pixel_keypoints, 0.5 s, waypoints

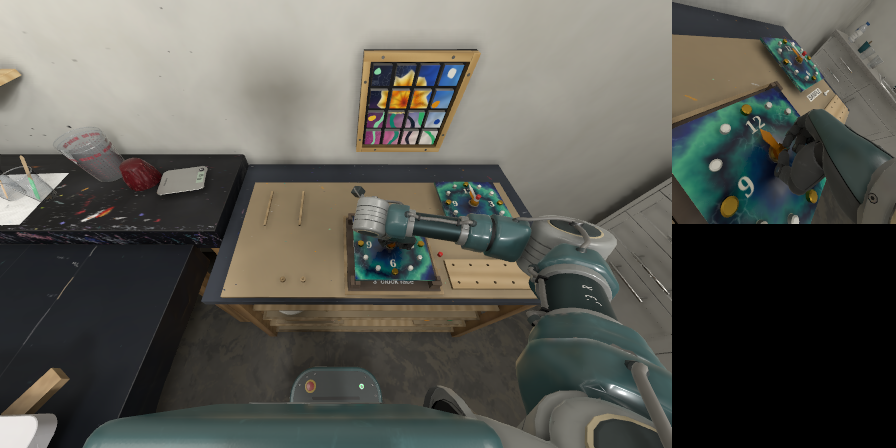R 165 57 667, 0 58 81, 93 -30 22, 0, tips 17 36 105, 19 57 107, 6 44 74, -10 40 66, -21 39 60. Base. Head 0 54. Camera 1443, 0 -59 -81

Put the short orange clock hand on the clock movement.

R563494512550531509556528509t501502500i500499500m500500499r500500498l501500500 B500500500 E500500
